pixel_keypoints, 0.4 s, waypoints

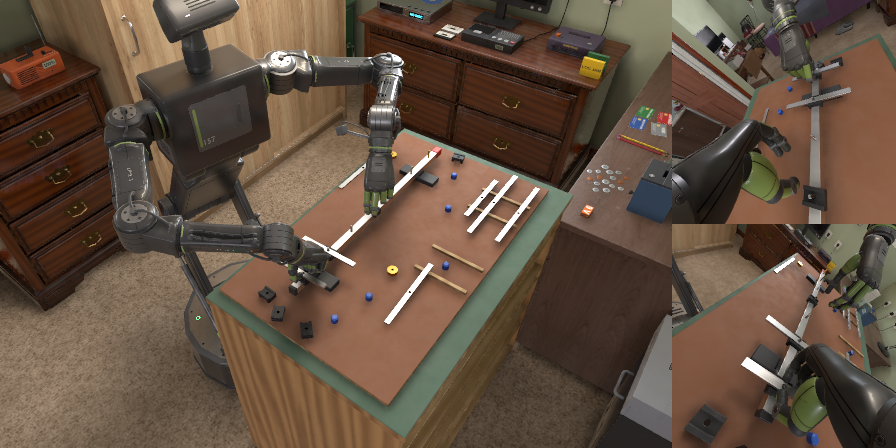R -77 128 1309, -4 77 64, 61 -49 62, 4, tips 18 33 107, 18 58 107, 6 45 63, -10 43 55, -22 42 51. L 95 -54 1404, 3 72 70, 11 -70 71, 38, tips 15 -20 125, 24 -73 126, 6 -74 126, -10 -40 66, -21 -39 60. Base. Camera 1926, -3 -72 -70

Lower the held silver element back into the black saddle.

R468519496463579493472567499t500493501i499510500m500499505r500498504l500498502 L536415500535456502534481498t500500500i500500500m500500500r500500500l500500500 B500500500
